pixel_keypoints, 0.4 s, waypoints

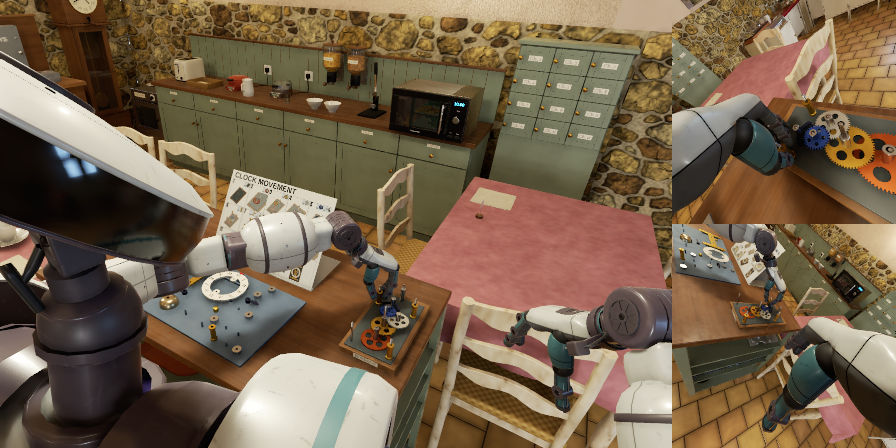R 364 261 743, -3 87 50, -21 -49 84, 119, tips 21 -14 152, 30 130 154, 6 130 155. L 126 199 1190, -2 86 50, -93 16 -32, 8, tips 22 -43 153, 34 -71 155, 9 -71 155. Base. Camera 837, 3 -86 -50

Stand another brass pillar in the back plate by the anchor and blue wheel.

R717638500t500500500i500500500 L545550500536603499548599502t500505500i500493500m500493500 B500500500
